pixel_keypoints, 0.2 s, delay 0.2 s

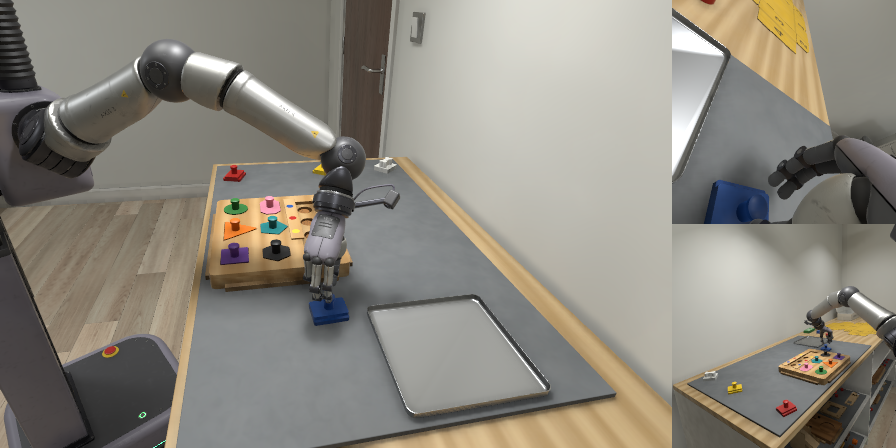R -12 99 624, -3 88 48, -31 45 -84, 28, tips 13 19 105, 20 60 105, 5 59 106, -9 33 55. Base. Camera 1250, 3 -88 -48

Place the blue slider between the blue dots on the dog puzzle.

R493513519495601509488620526t500505499i500494500m500494500r501500500 B500500500
